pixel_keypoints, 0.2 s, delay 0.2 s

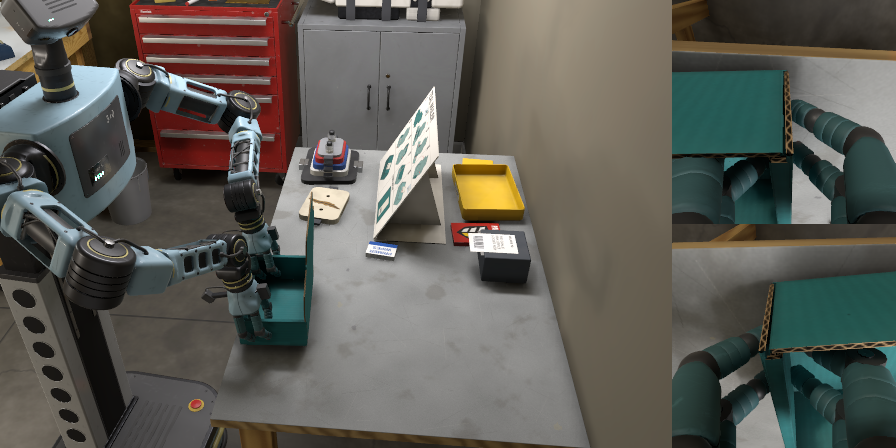R -162 231 1374, 25 81 53, 11 -57 82, 3, tips 18 -12 130, 19 8 129, -19 10 131, -19 -9 130. L -159 114 1561, 24 80 55, 6 -58 81, 3, tips 19 9 130, 19 -11 131, -19 -10 130, -19 10 131. Base. Camera 1826, -1 -82 -58

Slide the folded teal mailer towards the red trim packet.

R418593498434662499436653495t500518492i500480488m500474486r500522488 L446509496461566492459572496t500484492i500524487m500523487r500475486 B500500500
